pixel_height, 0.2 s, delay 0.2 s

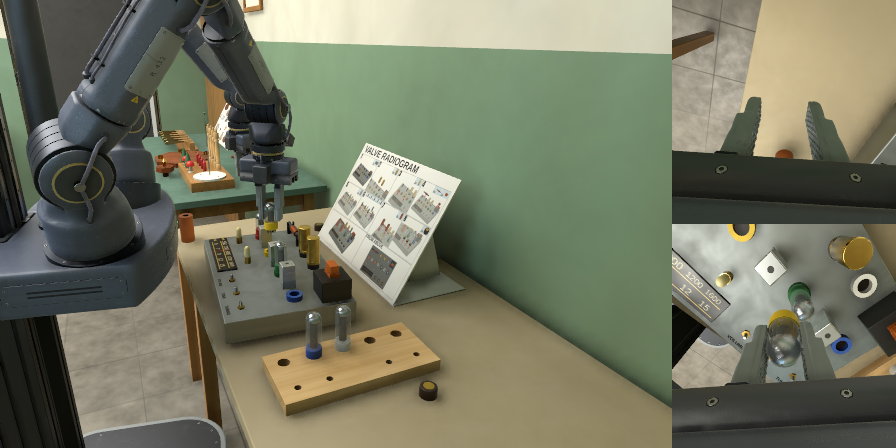R -136 350 983, 0 100 -1, 96 0 -29, 26. L -270 376 1408, 0 100 0, 58 0 -81, 39. Base. Camera 538, 0 35 94, 100 -1 0

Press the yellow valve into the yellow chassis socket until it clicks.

R268221136501485500491 L243173162 B500500500
